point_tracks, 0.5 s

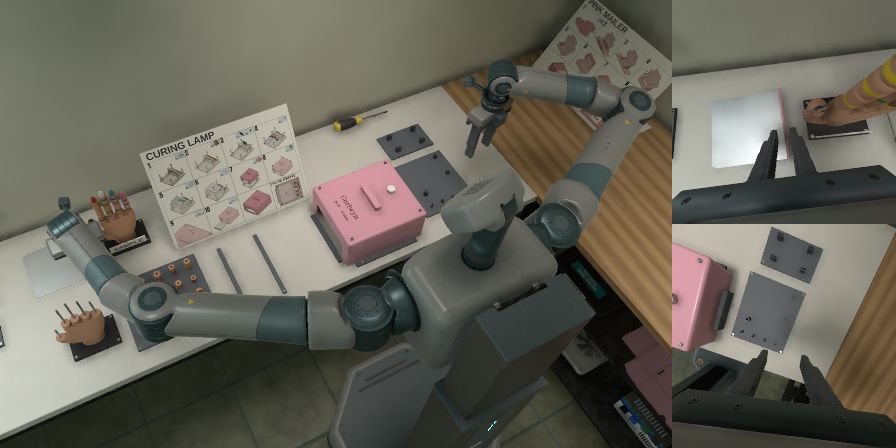R 405 -220 1723, -4 56 82, 76 -52 39, 60. L -677 77 1633, -22 26 94, 87 -39 31, 22. Base. Camera 1464, 4 -57 -82
0: (487.2, 116.1, 1.624)
1: (467.3, 152.5, 1.707)
2: (486.0, 139.5, 1.738)
10: (76.9, 241.2, 1.520)
11: (92.7, 248.3, 1.640)
12: (77.4, 254.5, 1.627)
base: (0.000, 0.000, 0.000)

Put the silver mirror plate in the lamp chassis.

0: (487.0, 116.1, 1.624)
1: (467.2, 152.5, 1.708)
2: (485.9, 139.5, 1.739)
10: (80.6, 245.3, 1.548)
11: (95.3, 252.0, 1.667)
12: (80.2, 258.1, 1.654)
